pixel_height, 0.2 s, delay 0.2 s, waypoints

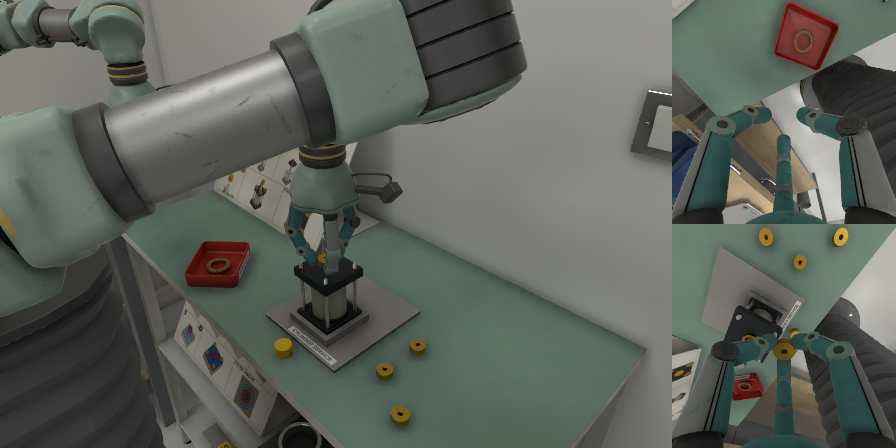R -23 392 580, 0 100 0, -74 -1 -67, 20, tips 0 -18 146, 16 9 146, -16 9 146. L -347 347 823, 0 100 -1, 70 0 -71, 34, tips 0 25 146, 21 -13 147, -22 -13 147. Base. Camera 566, -1 50 86, 100 3 0

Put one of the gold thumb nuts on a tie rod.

R323247183500492500485t500510495i486492492m514493493 L148164219499499500501t500500501i500500500m500500500 B500501500
